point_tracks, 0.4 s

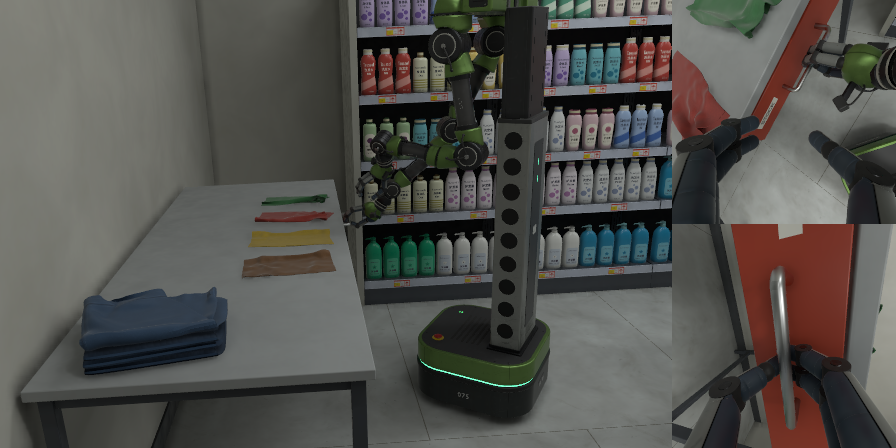R 43 -17 2550, -95 31 3, -30 -91 -30, 0, tips 0 -3 142, 12 1 144, -12 0 145. L 124 -118 2368, -48 77 42, 82 23 53, 54, tips 0 36 145, 12 -35 147, -12 -35 146. Base. Camera 1452, -4 -95 -30
0: (371.7, 210.4, 2.547)
1: (345.7, 221.1, 2.553)
2: (344.4, 216.8, 2.547)
3: (0.000, -0.003, 0.142)
4: (0.012, 0.001, 0.144)
5: (-0.012, 0.000, 0.145)
10: (381.7, 168.9, 2.318)
11: (373.5, 195.7, 2.387)
12: (358.8, 191.0, 2.349)
13: (0.000, 0.036, 0.145)
14: (0.012, -0.035, 0.147)
15: (-0.012, -0.035, 0.146)
base: (0.000, 0.000, 0.000)

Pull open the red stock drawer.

0: (375.5, 210.2, 2.547)
1: (349.5, 220.9, 2.553)
2: (348.2, 216.6, 2.547)
3: (0.000, 0.017, 0.129)
4: (0.012, -0.016, 0.134)
5: (-0.012, -0.018, 0.134)
10: (381.9, 168.8, 2.318)
11: (373.7, 195.6, 2.387)
12: (359.0, 190.9, 2.348)
